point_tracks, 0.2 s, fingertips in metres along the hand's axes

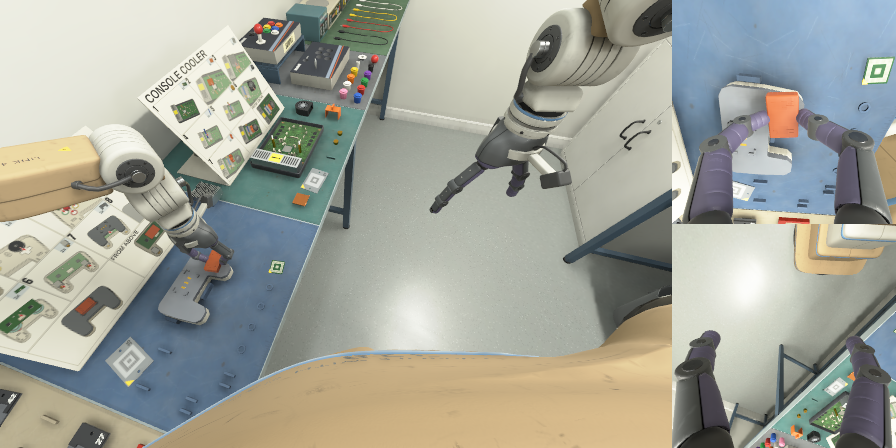R 242 -45 464, 0 55 83, -97 21 -14, 126, tips 0 -74 146, 0 74 147. L -280 81 617, -1 54 84, 99 12 -7, 25, tips 0 20 145, 0 -22 146. Base. Camera 633, 0 -55 -84
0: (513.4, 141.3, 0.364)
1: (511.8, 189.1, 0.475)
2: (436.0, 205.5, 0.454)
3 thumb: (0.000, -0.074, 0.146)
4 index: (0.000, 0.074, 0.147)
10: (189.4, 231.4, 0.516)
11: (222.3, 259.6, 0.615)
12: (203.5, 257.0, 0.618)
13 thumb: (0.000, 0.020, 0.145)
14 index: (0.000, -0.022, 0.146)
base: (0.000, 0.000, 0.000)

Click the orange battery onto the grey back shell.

0: (513.5, 141.4, 0.364)
1: (511.8, 189.1, 0.474)
2: (436.0, 205.5, 0.454)
10: (159.3, 244.7, 0.502)
11: (194.8, 272.1, 0.601)
12: (182.7, 268.8, 0.605)
13 thumb: (0.000, -0.004, 0.134)
14 index: (0.000, 0.016, 0.127)
